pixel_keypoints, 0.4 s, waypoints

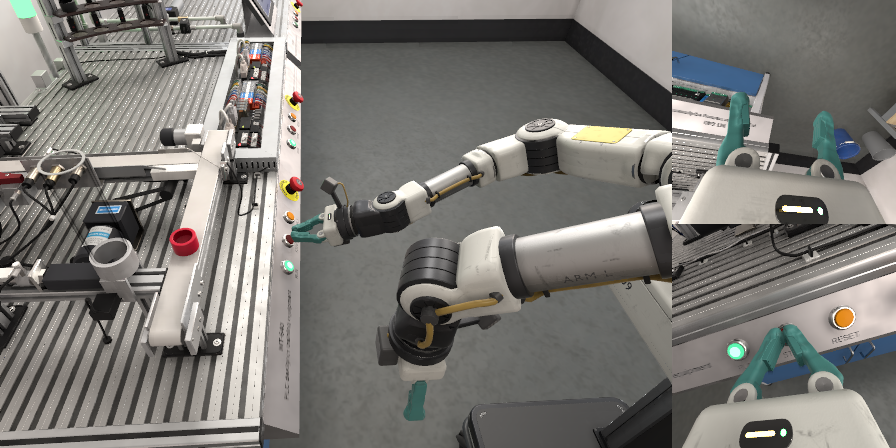R -77 19 848, -94 21 26, 4 -69 72, 0. L 91 192 527, -1 72 70, 6 70 -71, 72. Camera 1384, 1 -72 -70

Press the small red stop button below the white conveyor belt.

R512498508456525506458511510 L586647500578781500565676500
